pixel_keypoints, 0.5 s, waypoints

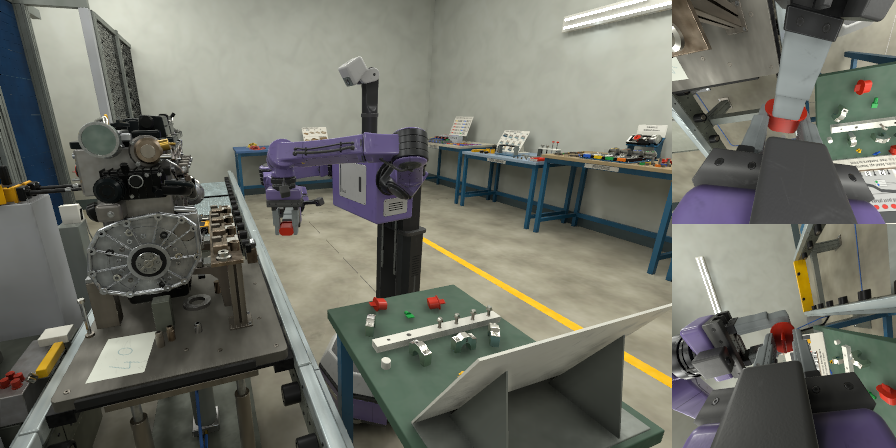R -142 2 1046, -2 45 -89, 2 89 45, 26. L -141 16 1014, 2 95 31, 100 -1 -2, 41. Base. Camera 587, -2 -95 -30

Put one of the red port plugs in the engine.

R457475499451495505452504494 L448446500459507500442507500 B500500500
